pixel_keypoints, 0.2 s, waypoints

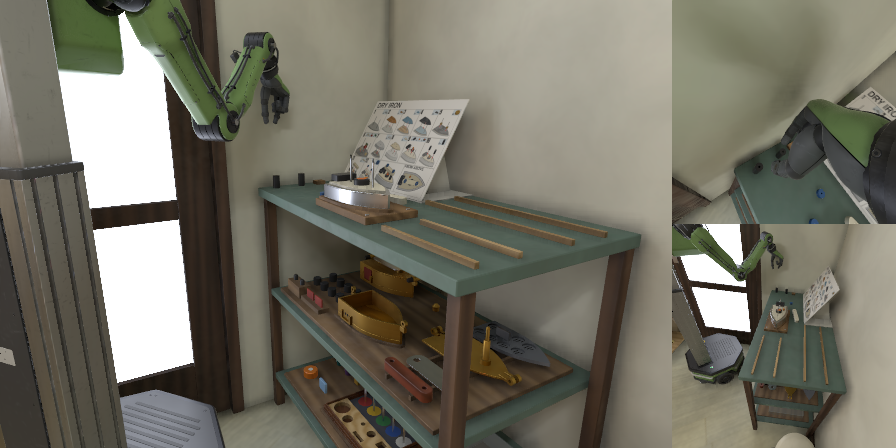R -197 -317 1331, -13 95 27, 46 -18 87, 18, tips 15 24 125, 15 69 125, 7 44 74, -10 40 66. Base. Camera 1050, -1 -97 -26

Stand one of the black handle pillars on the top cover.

R440318505432379515439377512t500500500i500500500m499500500r500501499 B500500500
